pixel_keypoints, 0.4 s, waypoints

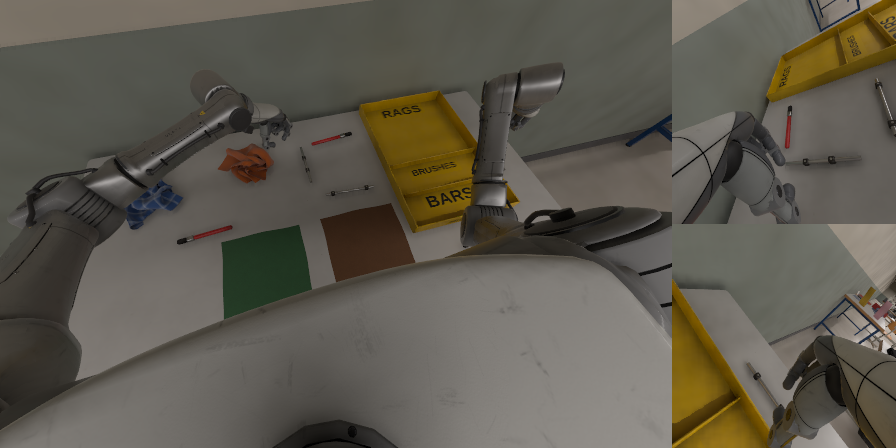R 527 -296 724, -1 44 90, 78 -56 28, 13, tips 16 30 122, 18 72 124, 7 47 81, -11 43 72. L -180 -257 707, 0 44 90, -70 65 -31, 14, tips 16 -29 122, 18 -72 123, 7 -47 80, -11 -43 71. Base. Camera 1462, 0 -43 -90

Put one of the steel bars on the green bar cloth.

R698320599666369588675365582t500500500i500500500m500500500r500500500 L459343605459390593471385586t500500500i500500500m500500501r500500500
